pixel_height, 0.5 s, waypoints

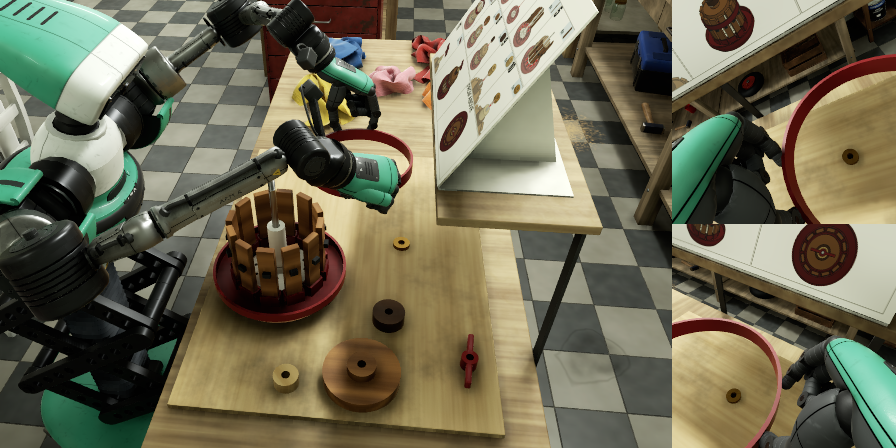R 46 568 726, -5 87 50, 100 0 9, 29, tips 14 16 124, 15 77 125, 6 43 74, -10 40 66, -21 39 60. L 28 568 914, 1 100 -10, -99 0 -11, 26, tips 11 -19 124, 14 -76 125, 6 -43 72, -10 -41 65, -21 -39 58. Base. Camera 826, -1 66 75, 100 1 0

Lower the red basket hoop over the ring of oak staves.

R317175305500498500480t501512499i501489499m500500495r500500495l500500497 L309115305499499500499t505499500i501501500m500500500r500500500l501500499 B500500500
